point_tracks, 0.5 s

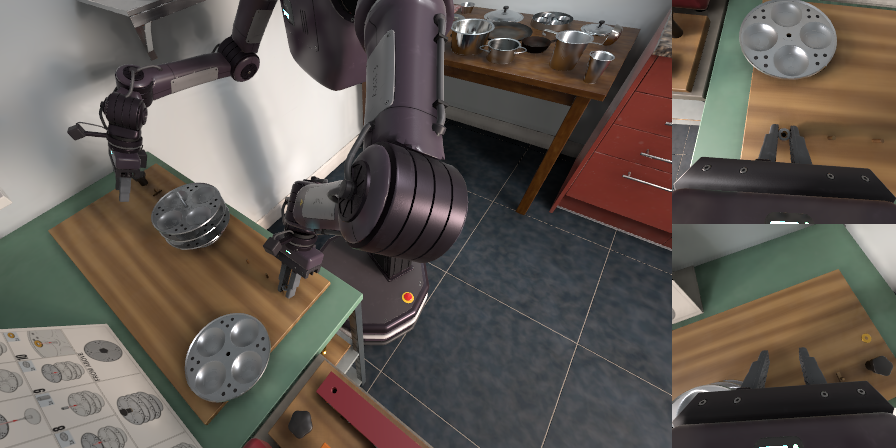R -539 -83 796, -37 79 48, -56 -61 57, 42. L -110 146 709, -26 87 42, -77 -45 46, 15. Base. Camera 1460, -9 -63 -77
0: (123.5, 146.8, 0.738)
1: (123.6, 197.0, 0.779)
2: (119.3, 183.5, 0.814)
10: (297.3, 242.8, 0.659)
11: (280.4, 283.7, 0.717)
12: (291.3, 292.2, 0.701)
base: (0.000, 0.000, 0.000)

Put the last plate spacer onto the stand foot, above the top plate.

0: (123.4, 146.9, 0.738)
1: (123.6, 197.1, 0.778)
2: (119.2, 183.6, 0.814)
10: (290.0, 229.9, 0.637)
11: (273.6, 272.9, 0.696)
12: (282.3, 280.4, 0.682)
